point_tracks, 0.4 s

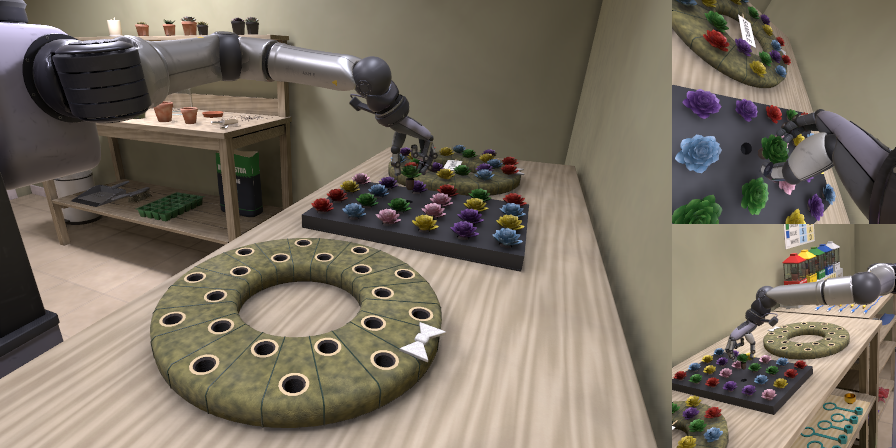R 151 -111 816, 0 92 39, 95 -11 28, 40, tips 13 13 105, 20 65 105, 5 65 105, -8 34 51. Base. Camera 1177, 1 -92 -39
0: (414.2, 106.8, 0.769)
1: (395.9, 169.2, 0.807)
2: (422.7, 167.0, 0.824)
3: (0.013, 0.013, 0.105)
4: (0.020, 0.065, 0.105)
5: (0.005, 0.065, 0.105)
6: (-0.008, 0.034, 0.051)
base: (0.000, 0.000, 0.000)

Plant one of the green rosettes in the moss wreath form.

0: (407.8, 98.6, 0.651)
1: (390.6, 171.4, 0.694)
2: (414.5, 170.2, 0.702)
3: (0.013, 0.020, 0.104)
4: (0.019, 0.060, 0.104)
5: (0.005, 0.060, 0.104)
6: (-0.008, 0.035, 0.049)
